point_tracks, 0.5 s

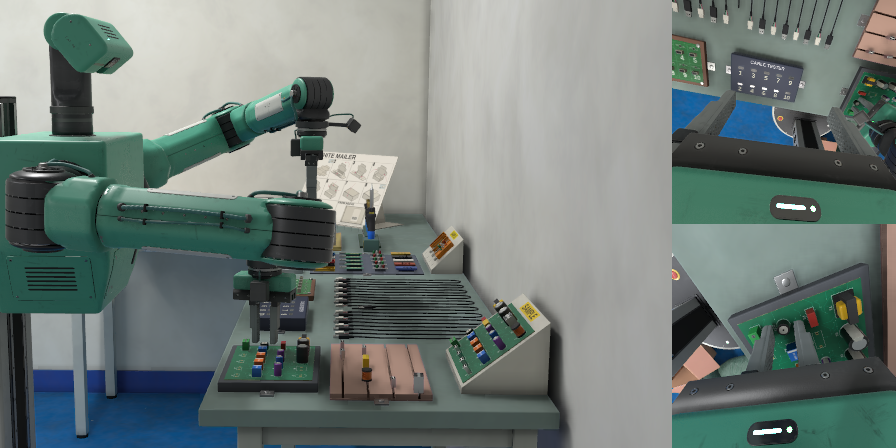R -135 213 1661, -1 99 14, 98 4 -20, 24. L -52 -68 1877, -1 99 15, 2 15 -99, 110. Camera 503, 1 -99 -15
0: (264.0, 273.3, 1.644)
1: (252.6, 334.7, 1.665)
2: (275.1, 336.3, 1.656)
10: (310.9, 134.9, 1.859)
11: (310.5, 194.6, 1.813)
12: (310.7, 187.8, 1.941)

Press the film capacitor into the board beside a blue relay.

0: (303.2, 260.9, 1.608)
1: (292.8, 324.2, 1.627)
2: (312.3, 325.1, 1.623)
10: (310.9, 134.9, 1.860)
11: (310.4, 194.7, 1.813)
12: (310.5, 187.9, 1.942)
